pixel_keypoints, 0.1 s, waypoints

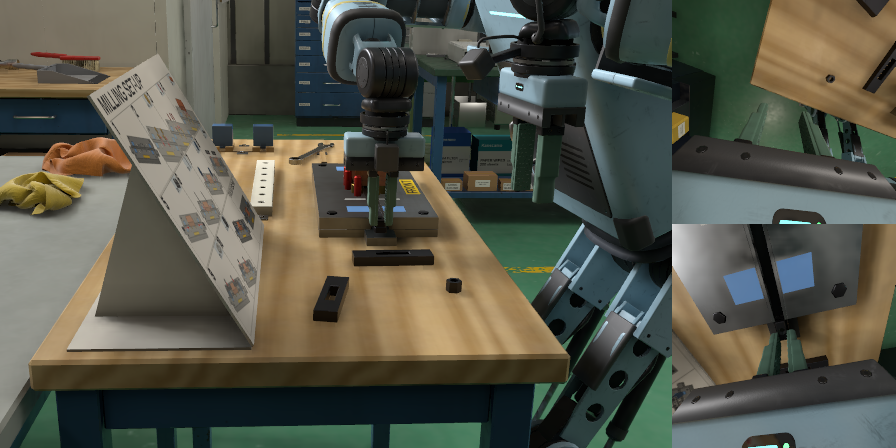R 66 -11 1164, -2 96 29, 100 0 7, 11. L 213 -42 864, -2 96 29, -21 -29 93, 44. Base. Camera 375, 2 -95 -30

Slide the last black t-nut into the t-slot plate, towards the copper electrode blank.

R547366494537487495551487494 L704275501681429501707452501 B500500500
